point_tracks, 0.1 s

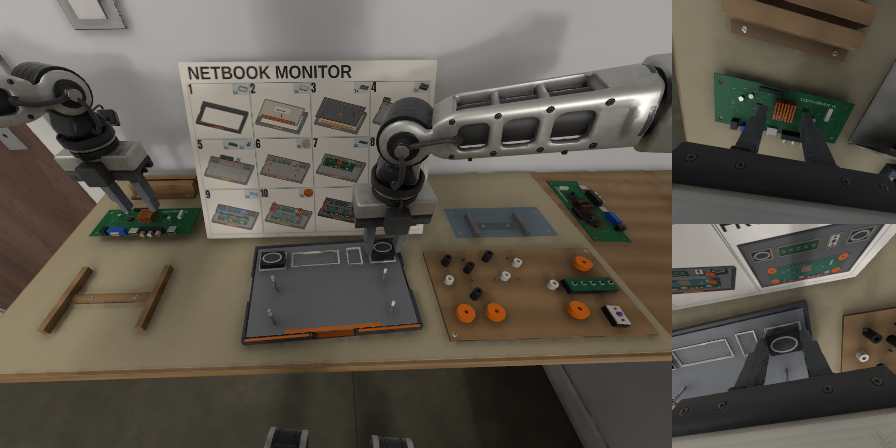R 81 36 459, 0 68 73, 100 -6 6, 39. L -377 -38 510, 0 68 73, 100 -2 2, 41. Base. Head 4 47. Camera 1253, 0 -68 -73
0: (393.2, 190.6, 0.371)
1: (365.2, 245.3, 0.457)
2: (398.7, 243.0, 0.461)
10: (96.8, 147.7, 0.422)
11: (154.3, 202.9, 0.510)
12: (122.0, 203.6, 0.509)
base: (0.000, 0.000, 0.000)
head: (0.066, 0.821)

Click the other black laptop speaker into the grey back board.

0: (392.8, 196.1, 0.378)
1: (368.1, 248.7, 0.465)
2: (395.5, 246.7, 0.468)
